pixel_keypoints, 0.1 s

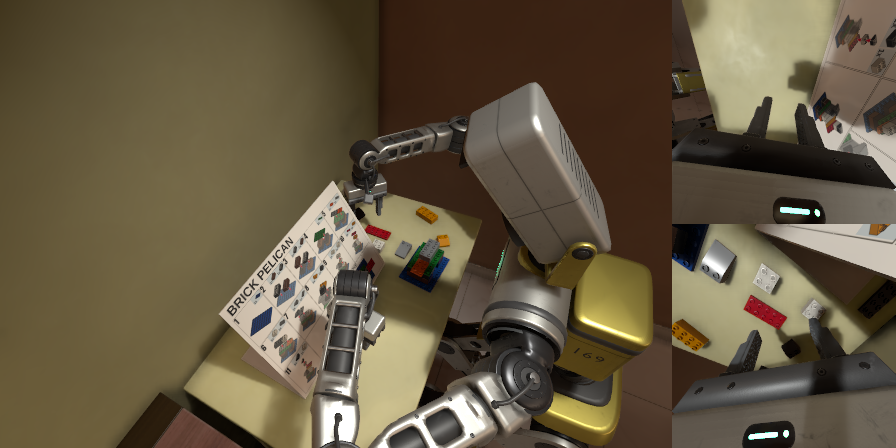R 88 -29 1051, 8 70 71, -96 25 -14, 67. L 48 254 787, 8 67 73, -82 -38 44, 33. Base. Camera 851, -8 -67 -73

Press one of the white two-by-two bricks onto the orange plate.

R521440516533478522510495506 L518630500 B500500500
